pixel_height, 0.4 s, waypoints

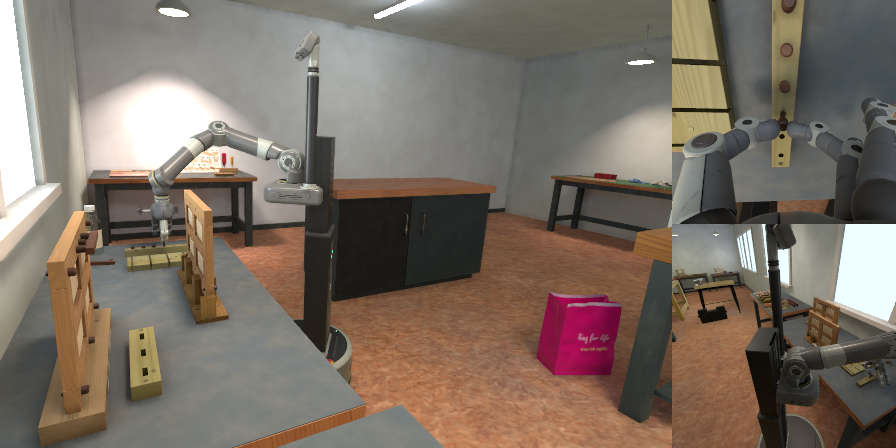R -763 500 1726, -3 100 4, -46 -5 89, 7, tips 0 -17 158, 30 103 172, 0 13 160, -30 102 173. Base. Camera 567, 1 22 97, 100 -5 0

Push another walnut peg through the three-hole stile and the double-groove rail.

R168235089498495514493t500506497i500492503m500490495r500493503 B500500500
